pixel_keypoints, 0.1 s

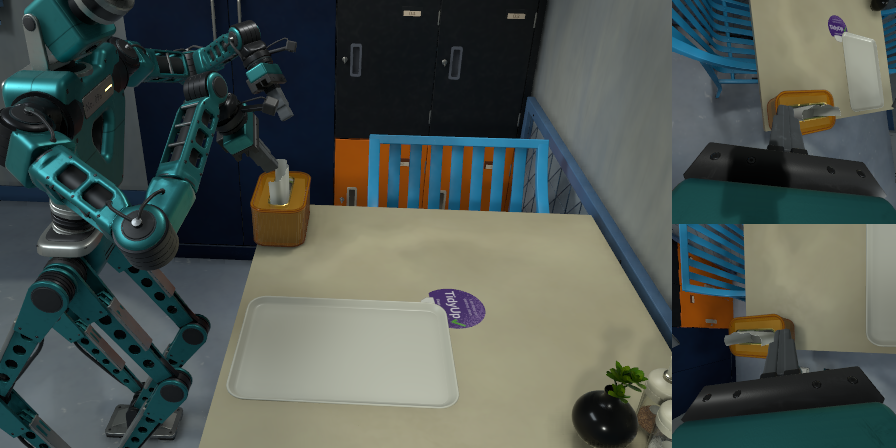R -132 -119 1289, 47 56 69, 9 74 -66, 0. L -119 -261 1543, 46 89 3, -31 19 -93, 0. Camera 783, 2 -86 -50

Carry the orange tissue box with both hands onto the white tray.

R403354513434407515434421512 L427271498448340503451339503
